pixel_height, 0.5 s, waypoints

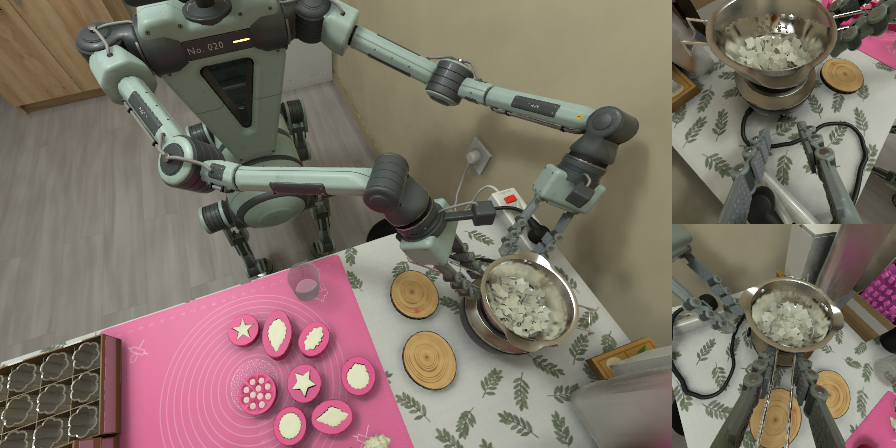R 210 505 186, 63 73 -26, -39 0 -92, 25. L 335 558 260, -33 81 -49, -92 -16 36, 40. Camera 626, -2 86 51, 100 2 0

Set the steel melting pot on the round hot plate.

R471280119500500500520 L520251069
